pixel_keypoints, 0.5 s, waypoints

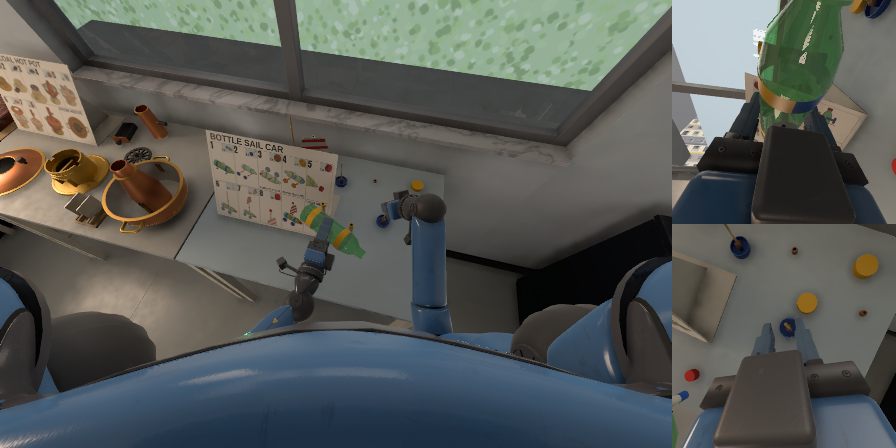R 173 -57 794, -17 -11 98, 96 -26 14, 32. L -24 13 712, 29 -81 50, -4 51 86, 61. Base. Camera 803, 0 -48 -88

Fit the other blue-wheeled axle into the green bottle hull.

R553426515528439506541429512 L477562500490514496491495506
